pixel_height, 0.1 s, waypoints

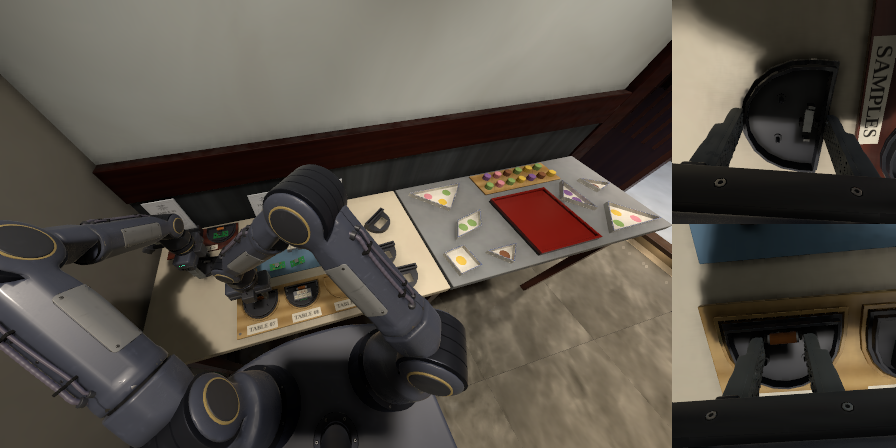R -239 692 240, 0 100 0, 96 0 26, 34. L -456 704 354, 0 100 0, -13 0 99, 70. Base. Camera 727, 0 80 60, 100 0 0

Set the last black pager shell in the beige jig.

R264292050500500500500 L206262042500499500495 B501500500
